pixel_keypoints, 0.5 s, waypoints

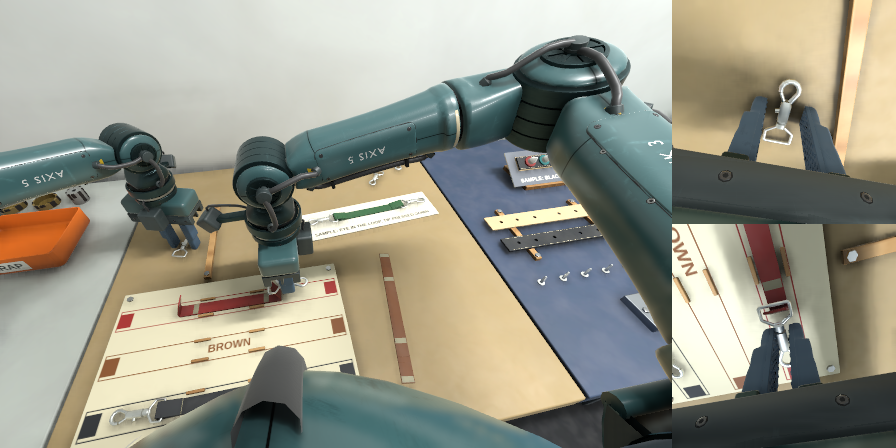R -78 91 460, 0 70 71, -17 -70 69, 11. L -302 35 572, 0 70 71, 100 6 -6, 32. Base. Camera 444, 0 -70 -71

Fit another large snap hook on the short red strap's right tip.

R451526557460604556459588538 L323457503 B500500500
